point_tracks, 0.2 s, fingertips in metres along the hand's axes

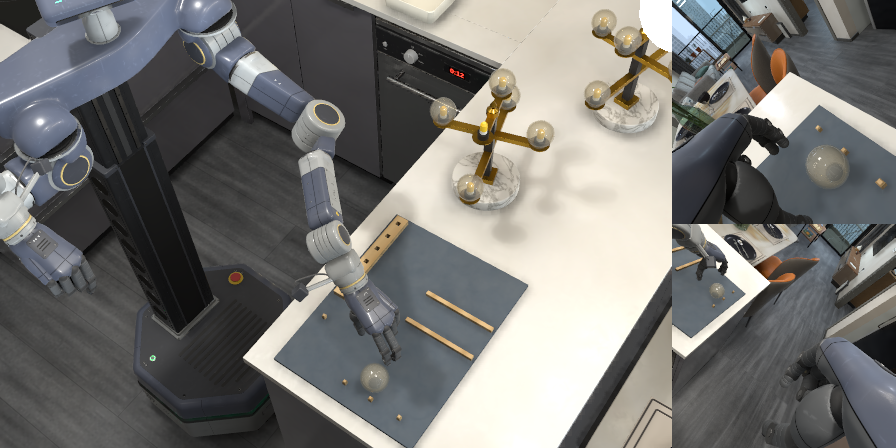R -446 99 1467, 7 59 80, 85 39 -36, 24, tips 15 20 125, 15 74 126, 6 44 75, -10 40 66, -21 40 59. L 79 239 1693, 17 67 72, -61 -51 61, 75, tips 15 -1 124, 24 -92 125, 7 -92 126, -10 -40 66, -21 -39 59. Base. Camera 1614, -8 -59 -80
0: (53.0, 240.6, 1.371)
1: (67.2, 275.3, 1.475)
2: (86.0, 285.9, 1.460)
3 thumb: (0.015, 0.020, 0.125)
4 index: (0.015, 0.074, 0.126)
5 middle: (0.006, 0.044, 0.075)
6 ring: (-0.010, 0.040, 0.066)
7 little: (-0.021, 0.040, 0.059)
10: (366.0, 306.8, 1.606)
11: (359.5, 329.0, 1.722)
12: (390.0, 357.4, 1.663)
13 thumb: (0.015, -0.001, 0.124)
14 index: (0.024, -0.092, 0.125)
15 middle: (0.007, -0.092, 0.126)
16 ring: (-0.010, -0.040, 0.066)
17 little: (-0.021, -0.039, 0.059)
base: (0.000, 0.000, 0.000)

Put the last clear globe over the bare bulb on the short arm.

0: (52.9, 240.9, 1.371)
1: (67.2, 275.6, 1.475)
2: (85.9, 286.1, 1.459)
3 thumb: (0.016, 0.020, 0.124)
4 index: (0.014, 0.074, 0.126)
10: (360.2, 313.4, 1.607)
11: (358.8, 340.6, 1.717)
12: (388.5, 366.2, 1.651)
17 little: (-0.022, -0.039, 0.059)
